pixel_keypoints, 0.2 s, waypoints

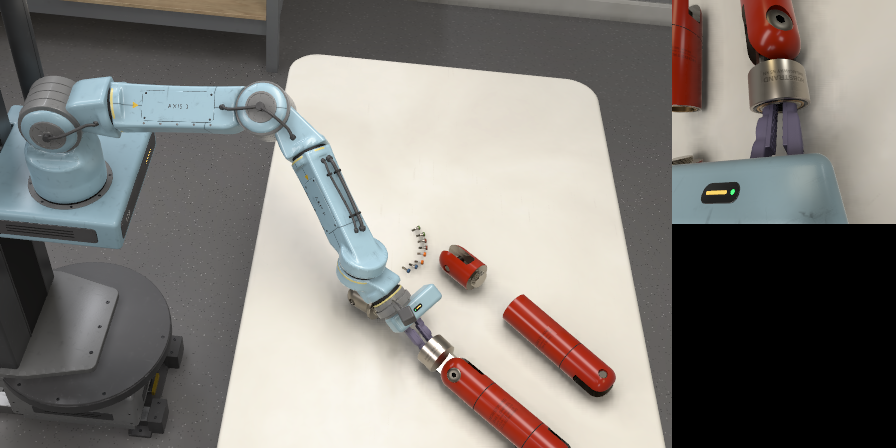R 164 222 1551, 61 79 5, -75 60 -28, 7. Base. Camera 1317, 6 -67 -74

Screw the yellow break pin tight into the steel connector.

R541617499594677499585690504 B500500500
